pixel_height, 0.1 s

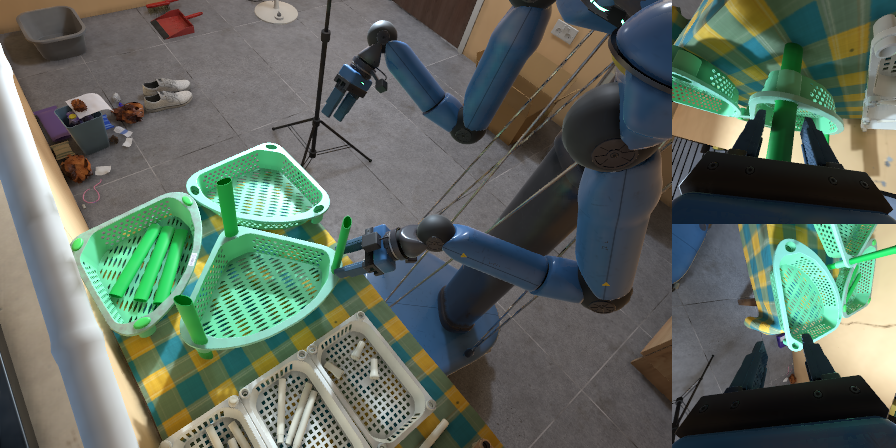R 83 711 874, -45 80 -40, -60 -60 -52, 50. L 112 784 460, -76 65 3, -4 0 -100, 50. Base. Camera 922, 10 81 58, 99 -13 0

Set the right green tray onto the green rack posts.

R328119194 L347257155
